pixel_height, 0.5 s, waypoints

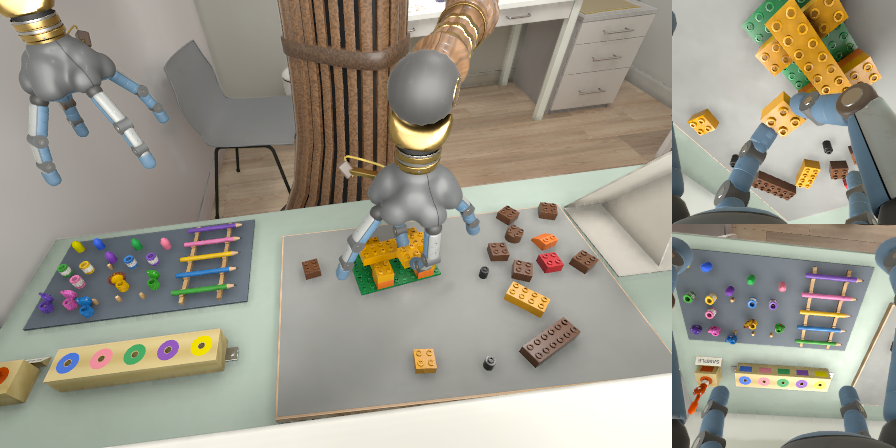R -438 326 566, 0 100 0, 83 0 -56, 195, tips 0 -110 179, 109 0 179, 0 109 179, -109 0 179. L 84 475 399, 0 100 -1, -33 1 94, 25, tips 0 21 178, 120 0 175, 0 -23 179, -123 0 173. Base. Camera 595, -6 71 70, 100 9 0

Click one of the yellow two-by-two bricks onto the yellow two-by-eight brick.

R110142269 L417225114502510501485t500475484i495500502m501537474r507500504 B500500500
